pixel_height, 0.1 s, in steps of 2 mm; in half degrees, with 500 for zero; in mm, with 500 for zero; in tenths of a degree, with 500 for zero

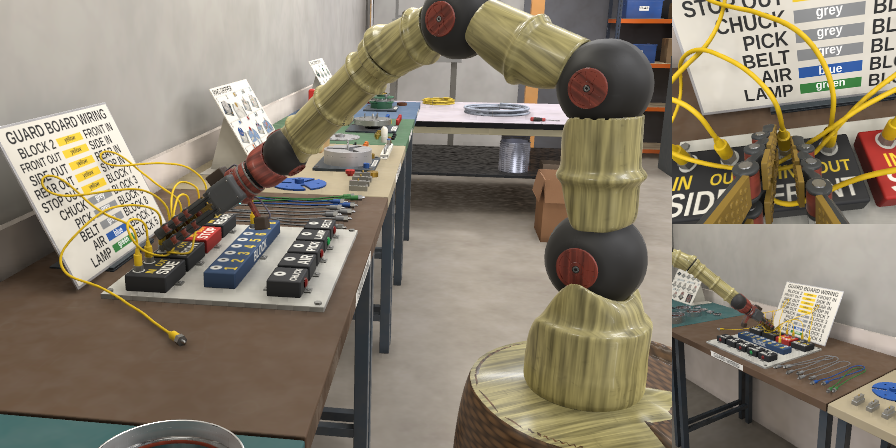R -309 388 1320, -80 59 12, 19 6 98, 12. Base. Camera 1322, 0 27 96, 100 -1 0

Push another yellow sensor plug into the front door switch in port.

R170235466500500500511 B500500500
